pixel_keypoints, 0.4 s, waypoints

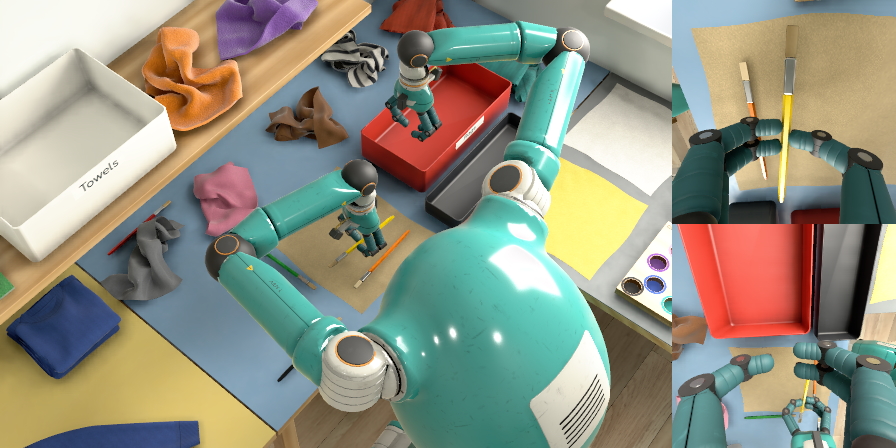R 163 -204 1878, 4 58 82, 76 52 -40, 18, tips 0 -18 129, 12 17 130, -12 17 131. L 55 43 1877, 4 56 83, -67 -60 44, 5, tips 0 13 129, 12 -9 130, -12 -9 130. Base. Camera 1614, -4 -57 -82

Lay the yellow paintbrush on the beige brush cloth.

R576300500t500500500i500500500m500500500 L540495513537538511544544513t500498499i500503499m500503499
